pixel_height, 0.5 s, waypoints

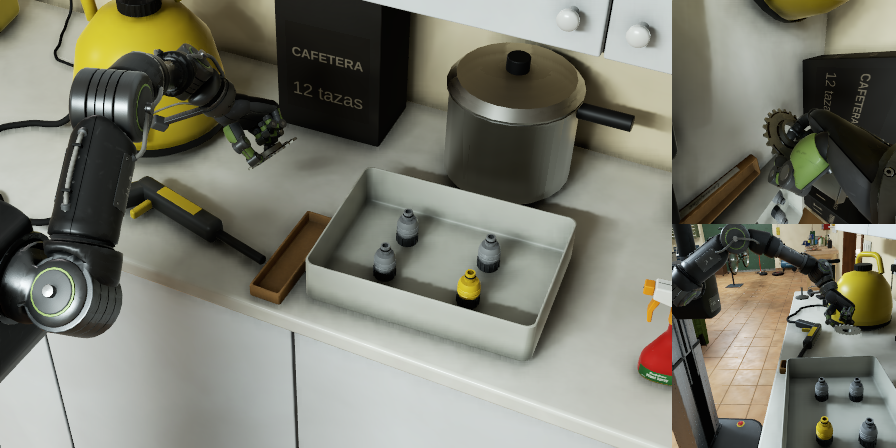R -114 1118 1455, 52 72 -46, 34 33 88, 17, tips 18 28 98, 20 71 98, 6 50 62, -12 47 56, -26 46 51. Camera 1222, 0 65 76, 100 0 0

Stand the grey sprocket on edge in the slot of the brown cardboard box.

R279171121469484476486t501506497i501493498m500500500r500501499l500501499
